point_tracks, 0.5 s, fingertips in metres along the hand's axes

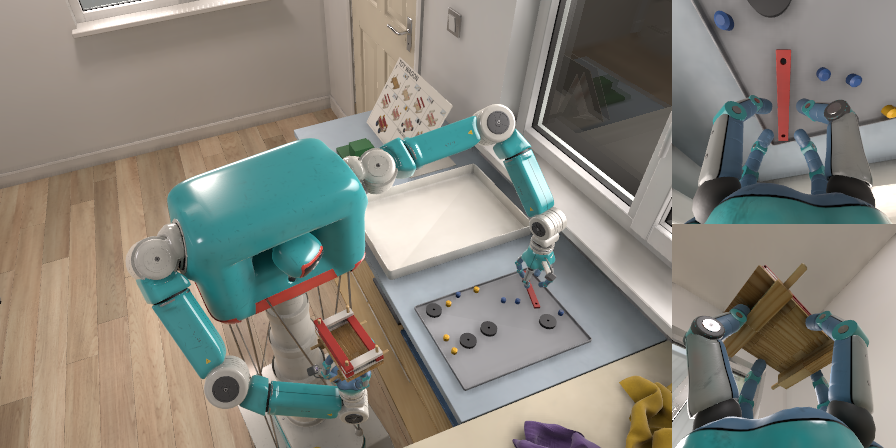R 25 255 1046, -7 -73 -68, 48 57 -67, 93, tips 0 -53 123, 39 0 123, 0 53 123, -41 0 124. L 556 155 1472, 7 73 68, -68 53 -50, 40, tips 0 27 123, 26 0 123, 0 -27 123, -26 0 123. Base. Camera 1203, -6 -73 -68
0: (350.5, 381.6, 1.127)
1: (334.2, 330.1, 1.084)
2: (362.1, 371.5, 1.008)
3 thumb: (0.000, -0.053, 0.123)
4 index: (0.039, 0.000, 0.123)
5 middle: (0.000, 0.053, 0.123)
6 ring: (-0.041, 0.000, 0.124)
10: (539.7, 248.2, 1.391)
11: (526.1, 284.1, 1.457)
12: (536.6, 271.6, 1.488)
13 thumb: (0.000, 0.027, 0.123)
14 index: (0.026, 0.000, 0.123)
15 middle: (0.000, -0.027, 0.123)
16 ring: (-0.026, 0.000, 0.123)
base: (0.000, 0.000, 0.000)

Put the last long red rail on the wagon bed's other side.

0: (350.6, 381.7, 1.127)
1: (336.0, 332.8, 1.079)
2: (360.2, 368.7, 1.013)
3 thumb: (0.000, -0.014, 0.115)
4 index: (-0.010, 0.005, 0.092)
5 middle: (0.000, -0.002, 0.102)
6 ring: (0.009, 0.006, 0.094)
10: (538.7, 253.7, 1.403)
11: (525.3, 289.0, 1.470)
12: (535.6, 276.6, 1.500)
